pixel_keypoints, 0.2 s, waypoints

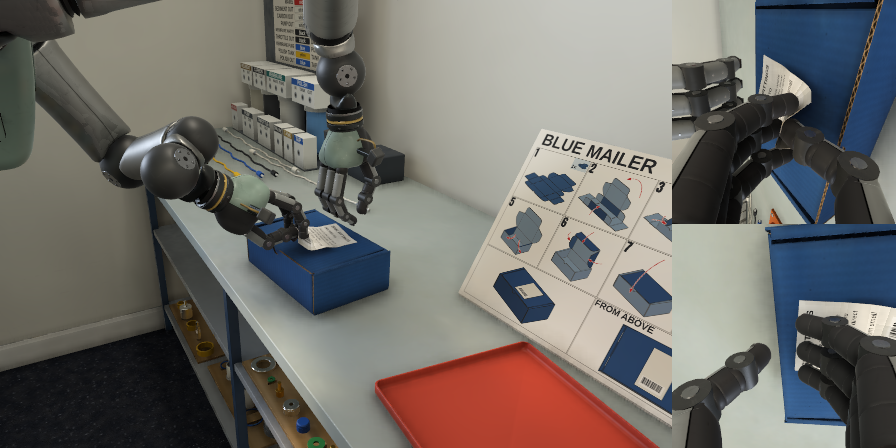R 29 -26 949, 9 90 44, -81 32 -48, 20, tips 0 -20 145, 23 18 146, 0 18 147, -23 18 147. L -69 7 900, 67 34 66, -47 88 3, 0, tips 0 5 144, 23 1 144, 0 -8 147, -23 3 144. Base. Camera 1265, 0 -92 -39

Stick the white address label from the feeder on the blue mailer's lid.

R510377500525471501505482498t500499500i500501500m500500501r500500499 L401461499455510499461494499t500494497i500498500m500516492r500499499 B501500500
